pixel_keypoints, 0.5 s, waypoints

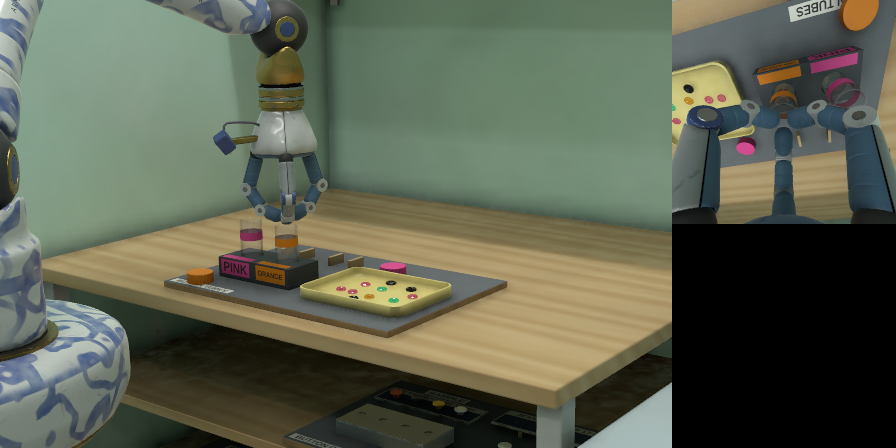R -66 -4 1476, 3 98 22, -13 -21 97, 10, tips 0 -13 133, 11 6 133, -12 7 133. Base. Camera 406, -3 -98 -22

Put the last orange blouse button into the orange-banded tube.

R488389466492532463489522469t500496500i504503500m498501500
